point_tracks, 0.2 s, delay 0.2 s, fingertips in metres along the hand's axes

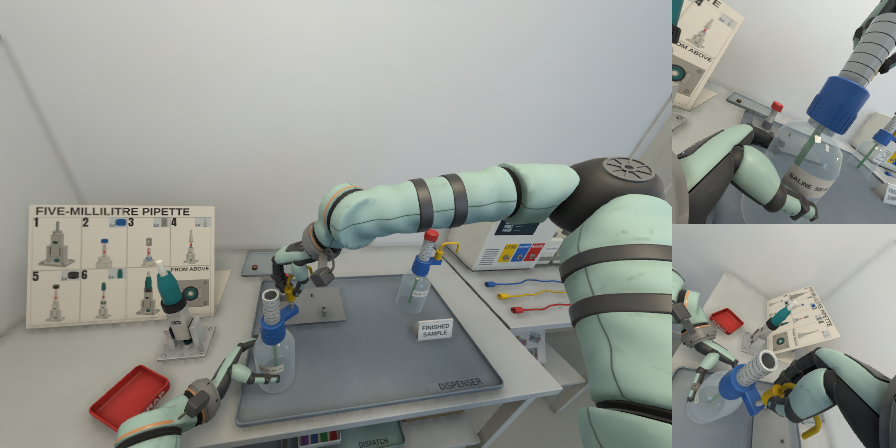R -83 120 415, -7 87 48, -89 -28 36, 10, tips 13 29 104, 18 53 105, 4 49 105. L -132 277 465, 89 15 42, 31 46 -83, 75, tips 13 3 105, 18 -86 105, 4 -83 106. Base. Head -25 18. Camera 541, 8 -88 -47
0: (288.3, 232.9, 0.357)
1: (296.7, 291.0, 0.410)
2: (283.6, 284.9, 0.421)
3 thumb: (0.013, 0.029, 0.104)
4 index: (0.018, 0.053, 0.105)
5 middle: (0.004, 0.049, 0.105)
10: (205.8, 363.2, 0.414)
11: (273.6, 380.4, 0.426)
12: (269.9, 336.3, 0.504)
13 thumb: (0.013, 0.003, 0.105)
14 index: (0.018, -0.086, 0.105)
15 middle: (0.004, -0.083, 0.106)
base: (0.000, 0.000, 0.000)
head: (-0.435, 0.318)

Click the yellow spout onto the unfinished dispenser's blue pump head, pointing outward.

0: (291.4, 233.0, 0.361)
1: (295.3, 290.5, 0.413)
2: (286.4, 286.4, 0.420)
3 thumb: (0.015, 0.044, 0.098)
4 index: (0.017, 0.042, 0.102)
5 middle: (0.004, 0.044, 0.103)
10: (206.0, 363.3, 0.414)
11: (273.4, 376.5, 0.432)
12: (270.3, 339.4, 0.498)
13 thumb: (0.013, -0.032, 0.103)
14 index: (0.018, -0.074, 0.108)
15 middle: (0.004, -0.068, 0.105)
